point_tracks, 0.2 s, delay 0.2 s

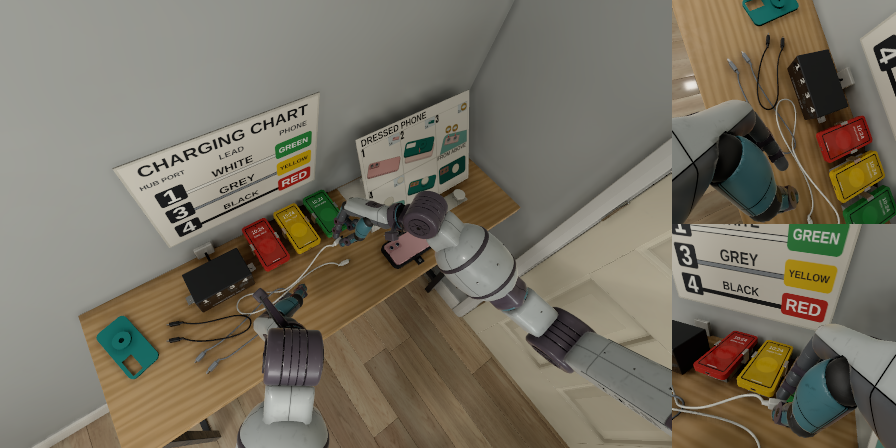R 13 34 939, -47 62 63, -59 -75 29, 0, tips 21 44 153, 24 70 156, 9 55 83. L -93 158 772, 30 -39 87, 70 -53 -48, 12, tips 22 -36 153, 23 -81 155, 9 -54 93. Base. Camera 926, 9 -50 -86
0: (363.0, 206.9, 0.863)
1: (342.1, 238.5, 0.936)
2: (337.6, 232.9, 0.942)
3: (0.021, 0.044, 0.153)
4: (0.024, 0.070, 0.156)
5: (0.009, 0.055, 0.083)
10: (267.4, 330.3, 0.668)
11: (297.5, 291.3, 0.765)
12: (288.3, 297.5, 0.780)
13: (0.022, -0.036, 0.153)
14: (0.023, -0.081, 0.155)
15: (0.009, -0.054, 0.093)
base: (0.000, 0.000, 0.000)

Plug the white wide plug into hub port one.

0: (357.9, 208.6, 0.852)
1: (336.2, 242.7, 0.917)
2: (330.4, 237.8, 0.919)
3: (0.023, 0.051, 0.151)
4: (0.025, 0.063, 0.153)
5: (0.009, 0.056, 0.080)
10: (273.2, 327.4, 0.676)
11: (303.5, 288.2, 0.770)
12: (295.0, 294.4, 0.786)
13: (0.022, -0.035, 0.153)
14: (0.023, -0.081, 0.154)
